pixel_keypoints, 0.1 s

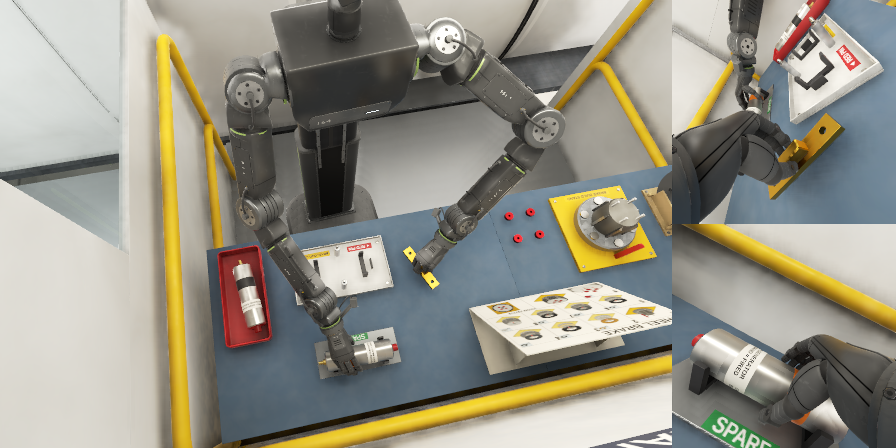R 54 370 1091, 37 54 76, 19 76 -63, 66, tips 12 0 105, 18 78 105, 3 79 106, -10 79 102, -22 77 91. L 260 127 1174, 4 57 82, 81 -50 30, 11, tips 12 -27 104, 20 -51 105, 5 -51 105, -8 -36 46, -19 -36 42. Base. Camera 1197, 1 -37 -93

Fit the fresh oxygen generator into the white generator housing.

R503675512515676509520715514t500500500i500500500m500501500r500500500l499503499 L590530500587558498582563501t502486496i498509497m500505498r500500500l500500500 B500500500
